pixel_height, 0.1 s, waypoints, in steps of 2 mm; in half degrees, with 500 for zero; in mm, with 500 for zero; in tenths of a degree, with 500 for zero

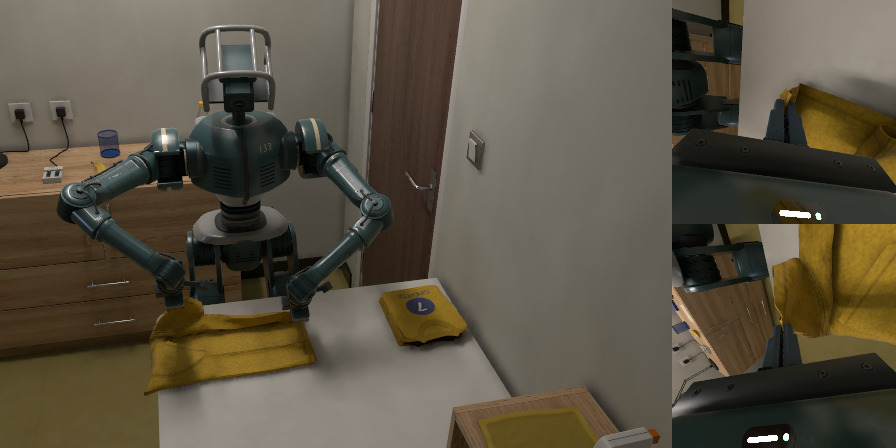R -411 1166 1519, -14 81 57, 24 59 -77, 2. L -81 1248 1580, -13 82 56, 20 57 -80, 3. Base. Camera 2077, 2 51 86, 100 -3 0

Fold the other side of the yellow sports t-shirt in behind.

R173301458500498499498 L293312414499500500499 B500500500
